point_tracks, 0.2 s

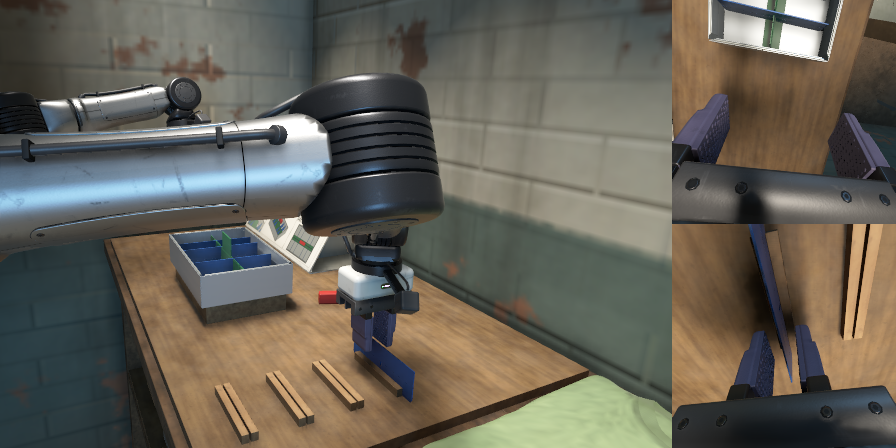R 52 160 732, -4 97 26, -88 9 -47, 24. L -314 -100 1097, 12 99 -5, -89 9 -45, 94. Camera 1203, 3 -97 -26
0: (376.2, 255.0, 0.701)
1: (384.2, 332.0, 0.742)
2: (358.3, 337.9, 0.722)
10: (182.2, 121.4, 1.103)
11: (160.5, 177.6, 1.071)
12: (214.7, 175.2, 1.123)

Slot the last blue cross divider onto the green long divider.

0: (375.8, 261.9, 0.704)
1: (377.0, 339.7, 0.740)
2: (365.2, 342.5, 0.730)
10: (182.1, 121.3, 1.103)
11: (160.5, 177.6, 1.071)
12: (214.7, 175.1, 1.123)
